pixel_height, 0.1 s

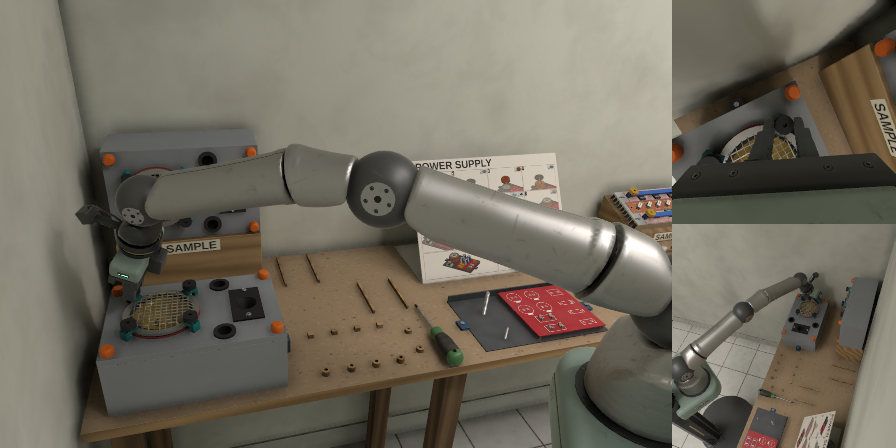R -343 514 745, -30 90 30, 11 -28 95, 25. Base. Camera 670, 2 45 89, 100 -4 0

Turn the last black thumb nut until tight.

R133286156490530510497 B500500500
